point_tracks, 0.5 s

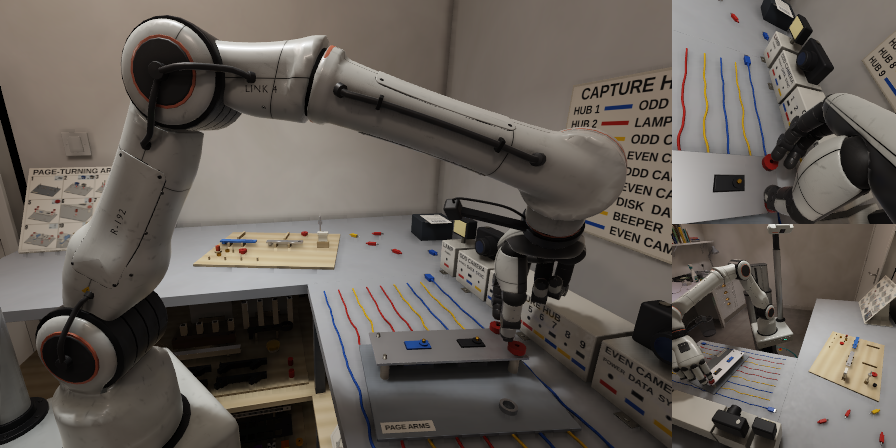R 282 156 532, 0 96 28, 43 -26 86, 33, tips 21 39 177, 34 94 178, 9 93 178, -14 57 93, -30 56 84. Base. Camera 380, 0 -96 -27
0: (518.1, 249.8, 0.499)
1: (507.1, 326.7, 0.509)
2: (506.2, 310.2, 0.555)
3: (0.021, 0.039, 0.177)
4: (0.034, 0.094, 0.178)
5: (0.009, 0.093, 0.178)
6: (-0.014, 0.057, 0.093)
7: (-0.030, 0.056, 0.084)
base: (0.000, 0.000, 0.000)

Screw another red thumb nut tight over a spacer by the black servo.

0: (525.5, 252.5, 0.483)
1: (520.7, 332.9, 0.491)
2: (505.3, 313.6, 0.542)
6: (-0.014, 0.056, 0.093)
